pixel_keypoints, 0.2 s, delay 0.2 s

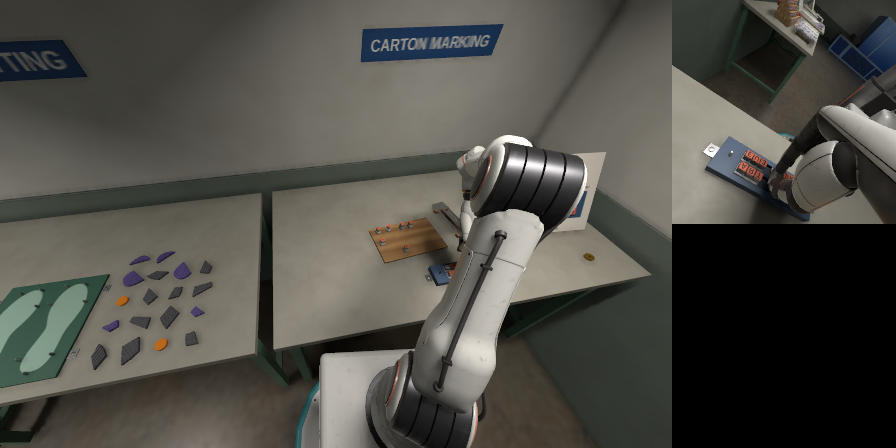R 440 100 776, 0 67 74, 14 73 -67, 1, tips 21 50 176, 23 79 178, 9 65 89, -14 61 79, -31 60 72. Base. Camera 729, 0 -67 -74

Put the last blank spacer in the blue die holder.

R649511504632545498633549507t501511497i502491497m500499500r500500500l501500500 B500500500
